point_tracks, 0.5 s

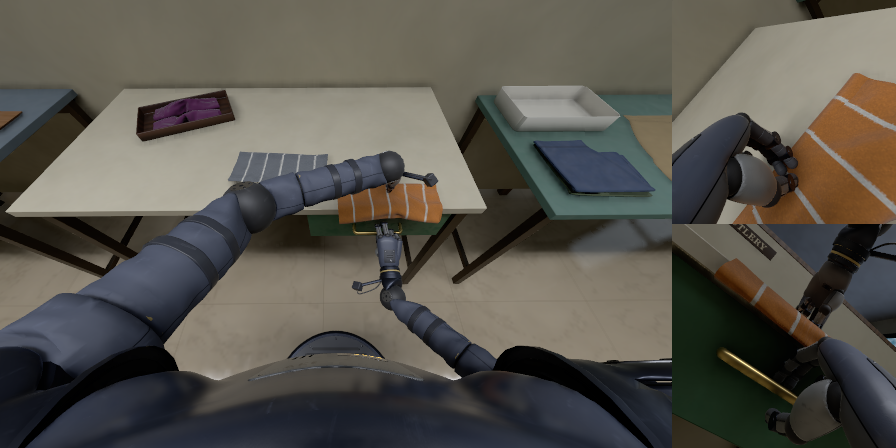R 148 30 773, 0 -46 89, 0 -89 -46, 29, tips 15 25 124, 24 69 125, 6 69 125, -9 40 66, -21 39 59. L 175 -119 724, 3 47 88, -34 83 -43, 3, tips 15 -38 125, 23 -56 126, 6 -56 125, -10 -40 66, -22 -39 60. Base. Head 0 57. Camera 1403, 0 -54 -84
0: (384.9, 251.8, 0.666)
1: (377.2, 237.9, 0.784)
2: (378.5, 225.4, 0.761)
3: (0.015, 0.025, 0.124)
4: (0.024, 0.069, 0.125)
5: (0.006, 0.069, 0.125)
6: (-0.009, 0.040, 0.066)
7: (-0.021, 0.039, 0.059)
10: (396.9, 159.5, 0.618)
11: (388.2, 189.0, 0.719)
12: (389.9, 183.6, 0.729)
13: (0.015, -0.038, 0.125)
14: (0.023, -0.056, 0.126)
15: (0.006, -0.056, 0.125)
16: (-0.010, -0.040, 0.066)
17: (-0.022, -0.039, 0.060)
base: (0.000, 0.000, 0.000)
head: (0.000, 1.001)

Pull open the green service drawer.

0: (385.0, 251.6, 0.666)
1: (377.5, 236.3, 0.782)
2: (378.4, 226.8, 0.764)
3: (0.015, 0.031, 0.124)
4: (0.024, 0.062, 0.125)
5: (0.006, 0.062, 0.125)
7: (-0.021, 0.039, 0.060)
13: (0.015, -0.038, 0.124)
16: (-0.010, -0.040, 0.065)
17: (-0.021, -0.039, 0.060)
